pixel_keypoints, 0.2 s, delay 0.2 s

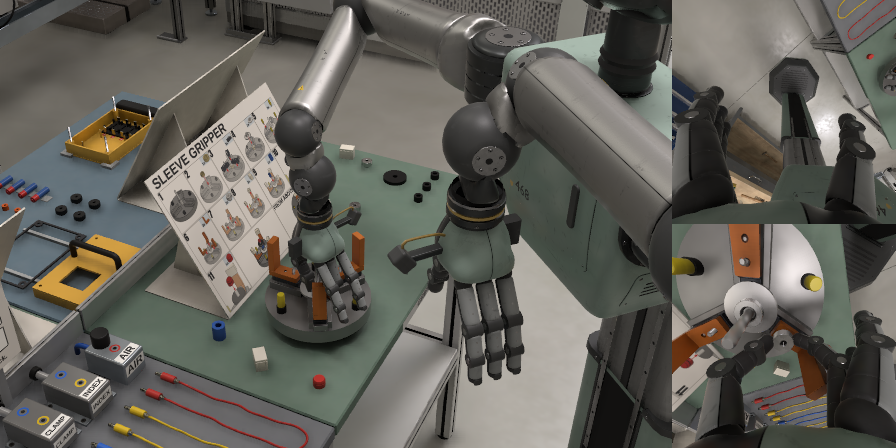R -30 115 1575, 4 82 57, 70 39 -60, 20, tips 0 -20 144, 23 83 143, 0 17 146, -23 83 143. L 144 109 1006, 1 81 59, -34 -55 76, 126, tips 0 76 145, 23 -74 147, 0 -74 147, -23 -74 147. Base. Camera 1119, -1 -81 -59

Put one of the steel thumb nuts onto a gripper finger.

R478514499470593495494597505t500497500i500501499m500503500r500500500 L635515500 B500500500
